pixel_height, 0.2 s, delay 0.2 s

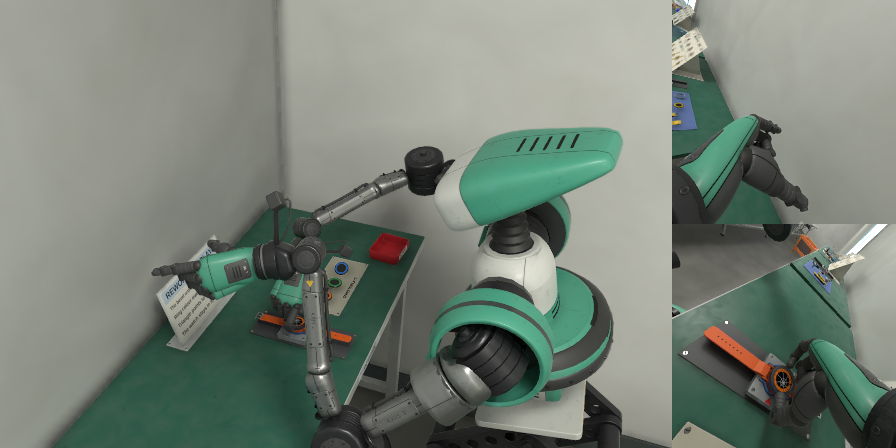R -82 1018 1147, -3 100 1, -30 0 -96, 25, tips 16 19 107, 16 74 107, 6 45 63, -10 42 56, -22 42 51. L -251 664 912, -73 29 61, 65 3 76, 72, tips 15 12 123, 15 -106 124, 6 -44 75, -10 -40 66, -22 -40 60. Base. Camera 1048, 1 54 84, 100 -1 0

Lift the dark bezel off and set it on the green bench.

R295321033500500500485t501507498i501493498m500500500r500500500l501499501 L185257384500500500499t500500500i500500500m500500500r500500501l500500500 B500500500
